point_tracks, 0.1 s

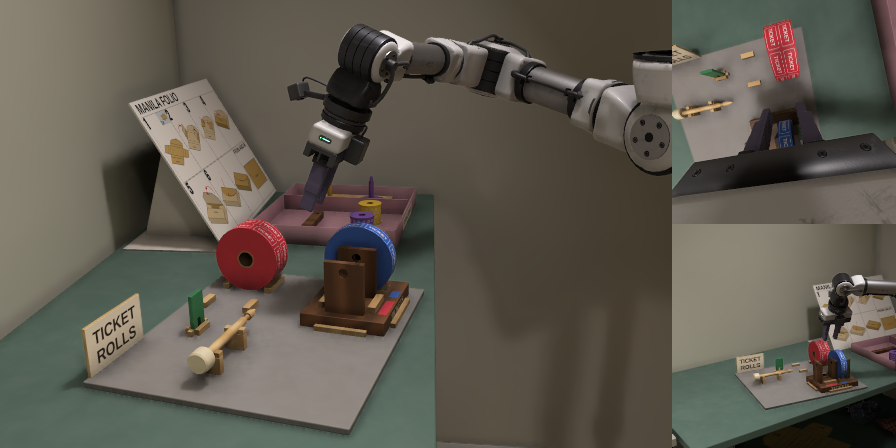R -33 -38 1013, -34 86 39, 32 -28 90, 33. Camera 429, -2 -95 -30
0: (340.6, 122.9, 0.967)
1: (306.1, 201.7, 0.989)
2: (318.7, 192.7, 1.038)

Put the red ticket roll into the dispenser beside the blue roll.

0: (308.8, 127.2, 0.991)
1: (269.5, 207.0, 0.997)
2: (293.0, 191.2, 1.080)
